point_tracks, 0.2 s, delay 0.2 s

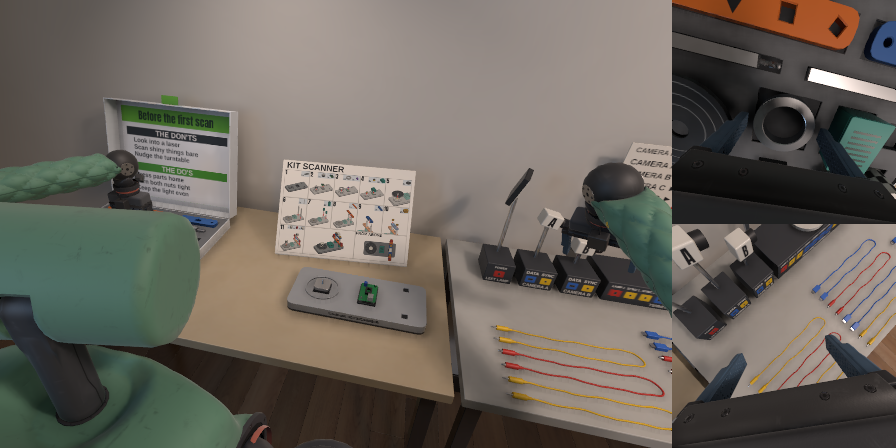R 569 71 789, 36 66 66, 71 26 -65, 110. L -631 10 1151, -6 86 50, 98 15 -15, 96. Base. Camera 679, 6 -86 -50
0: (604.5, 218.9, 0.710)
1: (563.6, 246.6, 0.831)
2: (634.5, 265.9, 0.747)
10: (127.4, 191.9, 1.091)
11: (152.6, 229.0, 1.143)
12: (119.8, 223.5, 1.160)
base: (0.000, 0.000, 0.000)

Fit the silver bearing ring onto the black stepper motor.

10: (128.2, 195.2, 1.096)
11: (153.4, 231.9, 1.148)
12: (120.7, 226.4, 1.165)
